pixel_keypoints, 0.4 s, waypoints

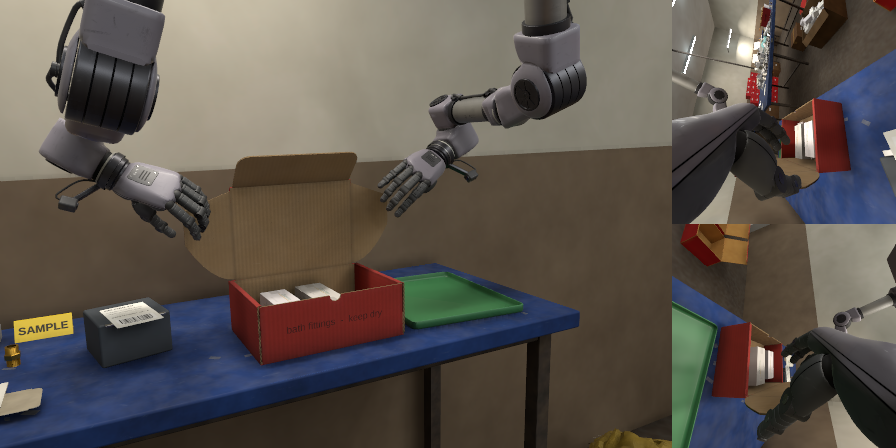R 134 -34 1110, -63 75 20, -25 4 -97, 94, tips 15 -8 124, 25 101 125, 5 101 126, -16 101 121, -39 99 105. L -267 13 923, 35 66 67, -91 5 42, 45, tips 15 -17 124, 23 -77 126, 5 -77 125, -14 -77 122, -34 -78 110. Base. Camera 367, -3 -99 -16

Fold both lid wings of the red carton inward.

R600411502566476505559479499t500500500i500499500m500500500r500499500l500500500 L307437500334510499361508501t500500500i500500500m500500500r500499500l500500500 B500500500
